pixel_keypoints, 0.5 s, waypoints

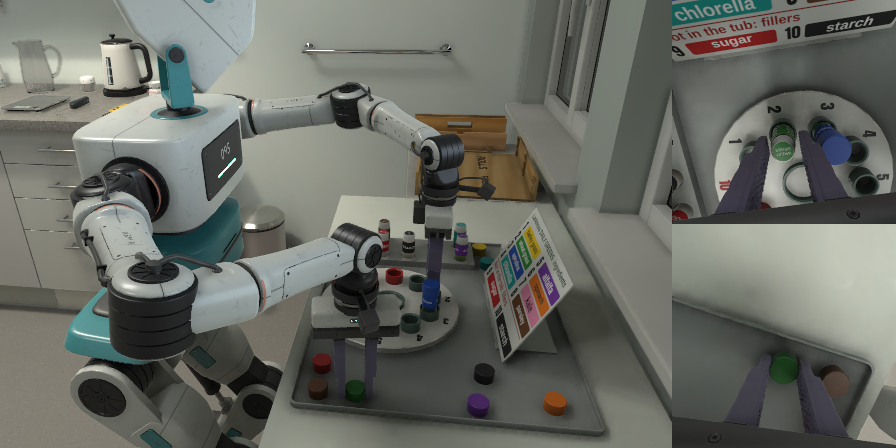R 31 266 870, 1 90 44, -100 3 -2, 32. L 192 105 1064, 1 90 44, -14 44 -89, 37. Base. Camera 642, -1 -90 -44

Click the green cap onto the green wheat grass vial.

R520640498533729498507731498 L599486494595578497595557492 B500500500
